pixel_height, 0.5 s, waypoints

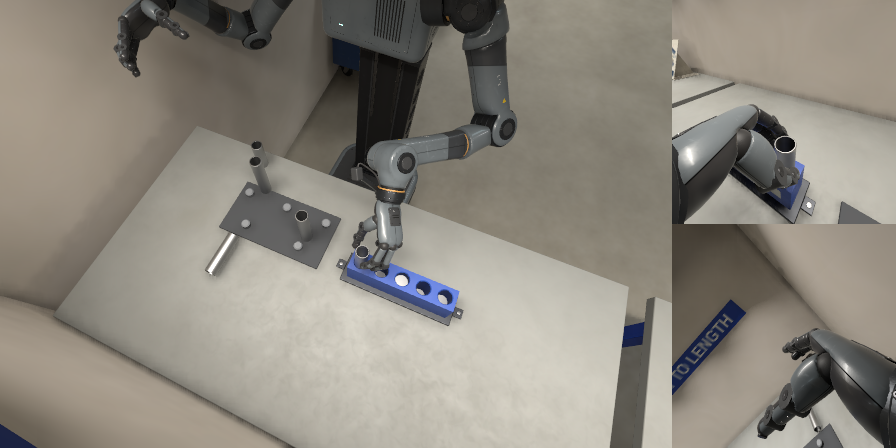R -368 490 615, 52 14 -84, -85 5 -52, 96, tips 17 -13 122, 29 106 123, 6 107 125, -18 107 121. L 43 775 283, -52 81 -29, -41 6 91, 38, tips 17 -20 123, 26 -74 125, 6 -74 124, -13 -40 66. Base. Camera 906, -2 91 42, 100 2 0

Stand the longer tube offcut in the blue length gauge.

R154045416 L353241185501508503513t500508500i500491500m500492500r500500500 B500500500
